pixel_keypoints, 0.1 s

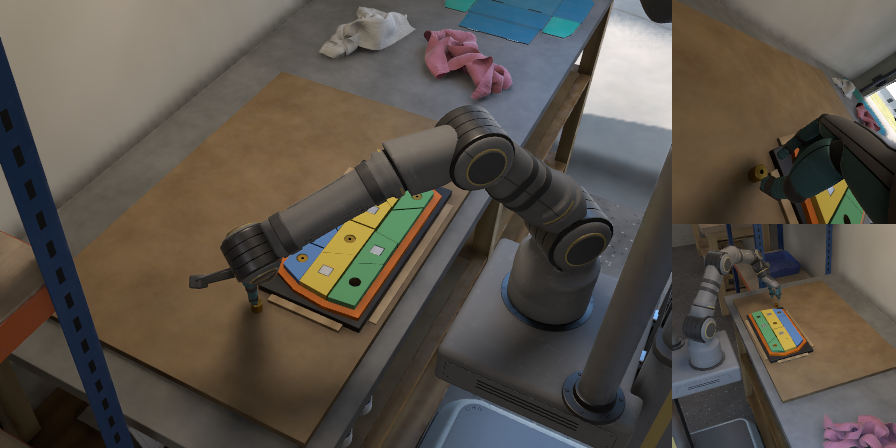R -125 100 1188, -1 72 69, -2 -69 72, 16, tips 13 19 105, 13 59 106, 6 37 62. Base. Camera 1798, 1 -72 -69

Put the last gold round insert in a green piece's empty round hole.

R415522510419618508420589510t500500500i500500500m499500499 B500500500
